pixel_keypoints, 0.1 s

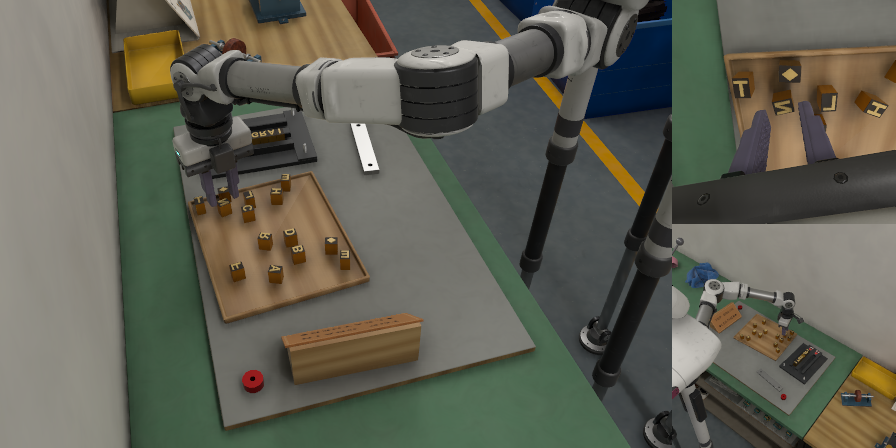R -186 -50 1096, 2 73 69, 86 -36 35, 28. Base. Camera 772, -3 -73 -68

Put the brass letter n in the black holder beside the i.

R376375509376470509400456508 B500500500
